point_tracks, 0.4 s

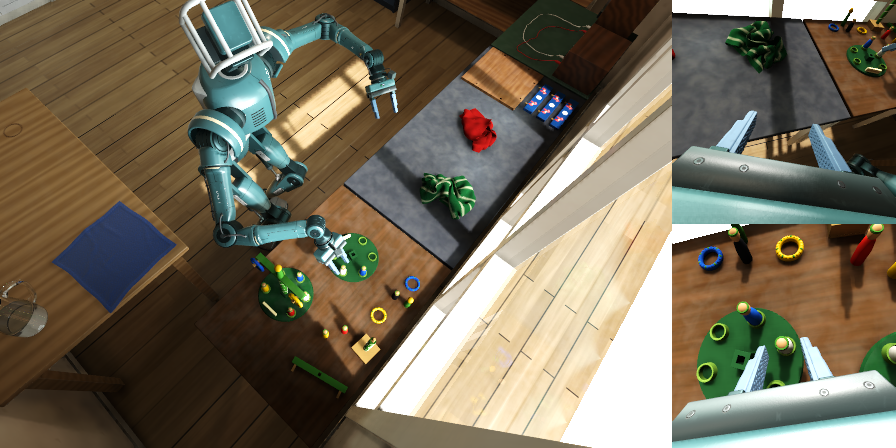R 17 150 1329, 40 68 61, -62 69 -37, 46. L 204 -453 1497, 28 90 32, -91 36 -21, 73. Base. Camera 1322, 4 -43 -90
0: (326.0, 243.1, 1.255)
1: (345.4, 258.0, 1.341)
2: (334.2, 271.3, 1.317)
10: (378.1, 81.2, 1.458)
11: (375.0, 114.9, 1.487)
12: (395.3, 108.2, 1.507)
base: (0.000, 0.000, 0.000)

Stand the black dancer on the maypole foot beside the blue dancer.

0: (315.1, 232.6, 1.175)
1: (337.7, 246.2, 1.263)
2: (328.2, 261.8, 1.237)
10: (376.8, 101.7, 1.430)
11: (383.0, 133.1, 1.480)
12: (393.5, 124.0, 1.502)
